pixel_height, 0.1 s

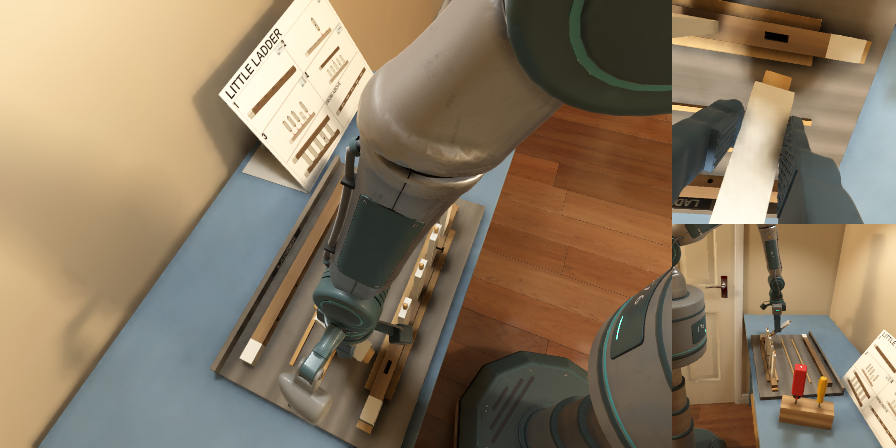R -60 672 177, -13 99 -2, -54 -9 -84, 33. Base. Camera 800, -10 85 52, 99 11 0

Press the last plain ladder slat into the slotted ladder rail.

R352350131510501515486 B500500500
